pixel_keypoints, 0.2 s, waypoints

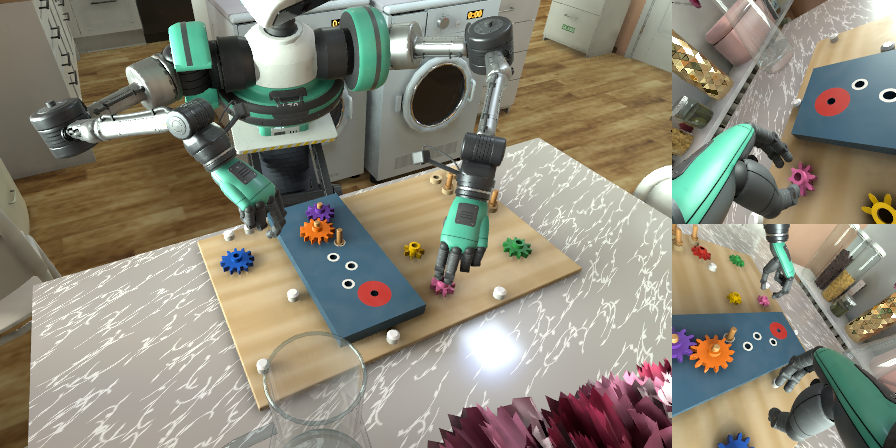R -134 2 838, 1 76 65, 87 31 -38, 27, tips 15 26 124, 24 68 125, 6 68 125, -10 40 66, -21 39 60. L 204 80 847, 0 76 65, 33 -62 72, 28, tips 15 -25 124, 23 -68 125, 7 -68 125, -10 -40 66, -21 -39 59. Base. Camera 1447, 0 -76 -65

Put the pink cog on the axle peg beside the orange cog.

R418418500415493501438507499t500500500i500500500m500500500r500499499l499500499 L619495510610554511606583506t500500500i500500500m500500500r500500500l501500499 B500500500
